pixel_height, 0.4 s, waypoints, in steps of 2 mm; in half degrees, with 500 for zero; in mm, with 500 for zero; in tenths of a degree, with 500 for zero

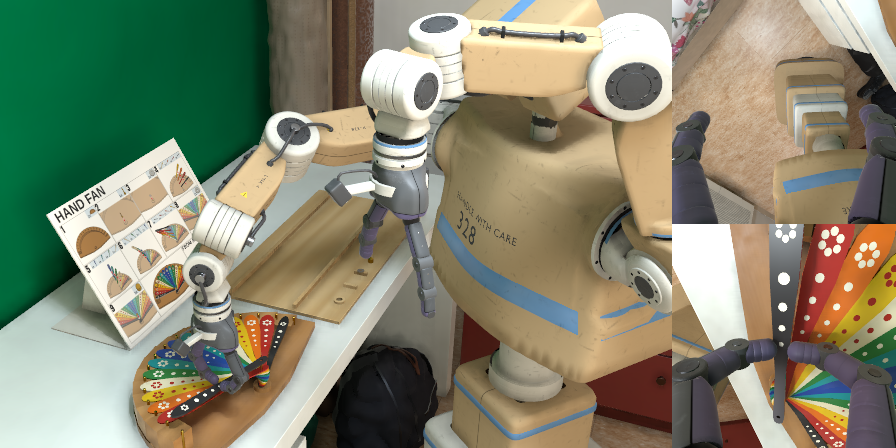R -197 877 1110, 0 100 0, -79 0 61, 8, tips 0 -14 132, 0 10 130. L 69 510 856, 0 100 0, -44 0 90, 126, tips 0 75 146, 0 -74 147. Base. Camera 1678, 0 46 89, 100 0 0

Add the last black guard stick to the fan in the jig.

R218390396500500500492t500508495i500492496 L394274584500500500500 B500500500
